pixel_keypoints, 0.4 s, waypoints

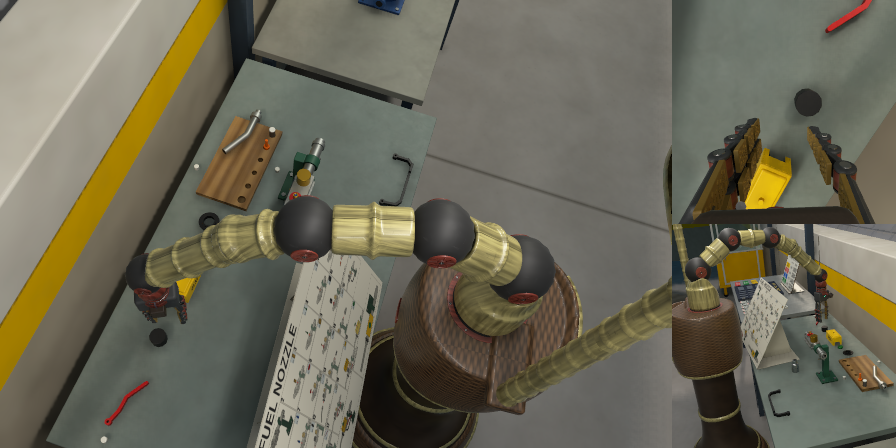R -418 227 1464, -9 44 89, -98 12 -16, 56. Base. Camera 1556, 9 -45 -89

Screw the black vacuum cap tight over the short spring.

R310639513334655513303667511 B500500500
